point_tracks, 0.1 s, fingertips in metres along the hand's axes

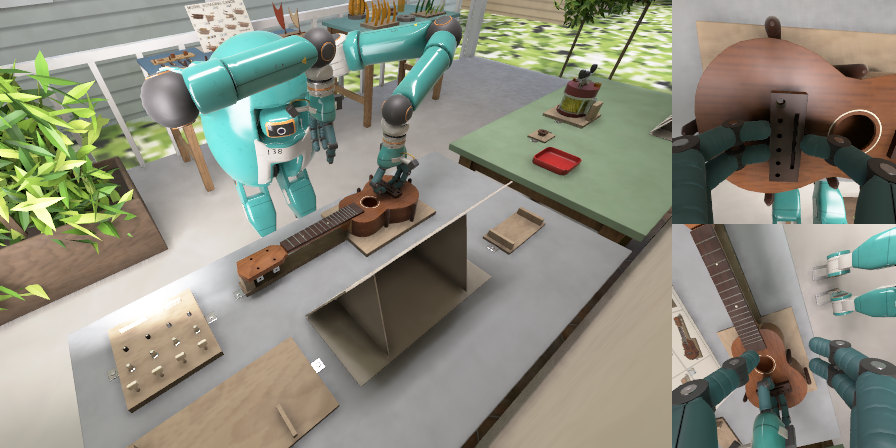R -27 -184 815, 4 73 69, -36 -63 69, 48, tips 0 -33 146, 12 32 147, -12 32 147. L 151 -98 939, 2 75 67, -80 41 -44, 24, tips 0 23 129, 12 -18 130, -12 -18 130. Base. Camera 646, -3 -73 -68
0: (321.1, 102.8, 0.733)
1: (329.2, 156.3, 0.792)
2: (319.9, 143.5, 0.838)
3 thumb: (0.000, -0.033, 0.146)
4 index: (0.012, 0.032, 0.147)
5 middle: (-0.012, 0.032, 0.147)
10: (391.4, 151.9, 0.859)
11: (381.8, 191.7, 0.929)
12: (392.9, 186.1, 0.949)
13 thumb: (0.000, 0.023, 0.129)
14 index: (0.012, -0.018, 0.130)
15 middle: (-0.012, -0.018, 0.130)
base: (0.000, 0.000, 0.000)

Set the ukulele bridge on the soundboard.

0: (321.1, 102.8, 0.733)
1: (329.2, 156.4, 0.791)
2: (319.9, 143.4, 0.838)
5 middle: (-0.012, 0.033, 0.147)
10: (391.5, 153.7, 0.863)
11: (383.8, 192.3, 0.936)
12: (391.1, 188.6, 0.949)
13 thumb: (0.000, 0.019, 0.127)
14 index: (0.012, -0.015, 0.129)
15 middle: (-0.012, -0.015, 0.129)
